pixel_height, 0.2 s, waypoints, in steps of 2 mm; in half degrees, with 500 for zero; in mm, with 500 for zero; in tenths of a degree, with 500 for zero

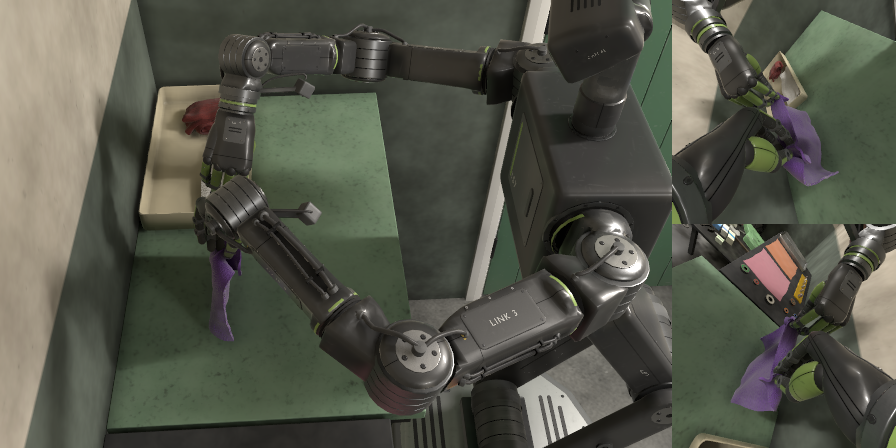R -169 875 879, -20 98 1, -1 1 -100, 0, tips 15 37 123, 21 48 125, 4 48 126, -13 47 122, -28 49 109. L -165 875 752, -20 98 -3, 15 0 -99, 0, tips 14 -41 124, 24 -56 124, 2 -54 126, -13 -49 122, -28 -52 109. Base. Camera 1959, 0 74 68, 100 0 0

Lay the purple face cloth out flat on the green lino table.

R248205522500501497500t505533483i497479489m502488493r500500500l500500500 L245262522500500496500t507463479i496518492m503514493r500500500l500500500 B500500500
